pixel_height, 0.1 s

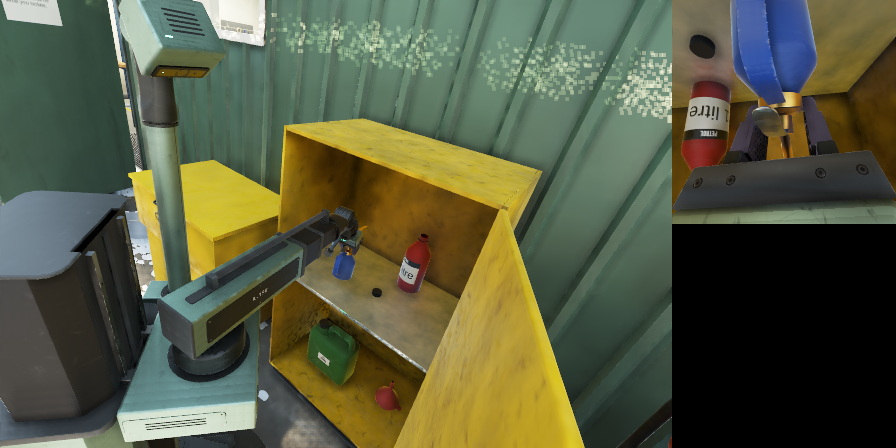R 146 634 992, 26 87 42, -85 0 53, 39. Base. Camera 809, 7 48 88, 99 -14 0

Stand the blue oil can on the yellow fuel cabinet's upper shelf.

R349248166500500500490 B500500500
